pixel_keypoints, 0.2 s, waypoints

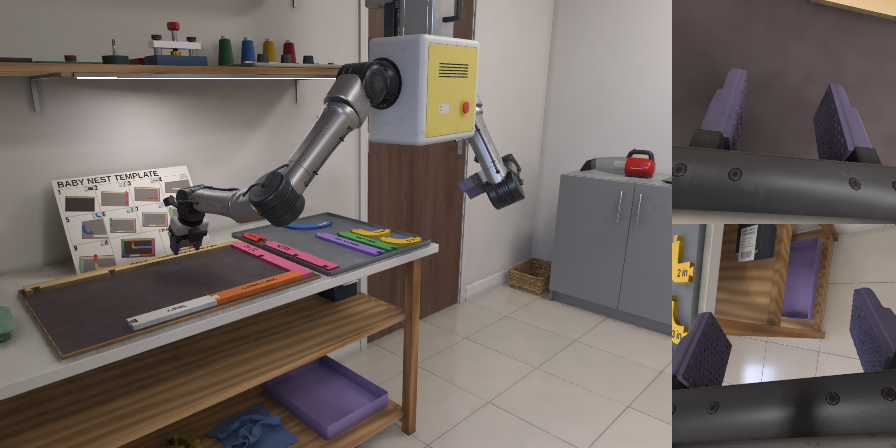R 505 -129 1940, -80 49 35, 50 20 84, 94. L -439 63 1463, -32 75 58, 75 -18 64, 54. Base. Camera 513, -1 -97 -26

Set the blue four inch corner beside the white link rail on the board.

R657424500 L367478532367521528347530521 B500500500
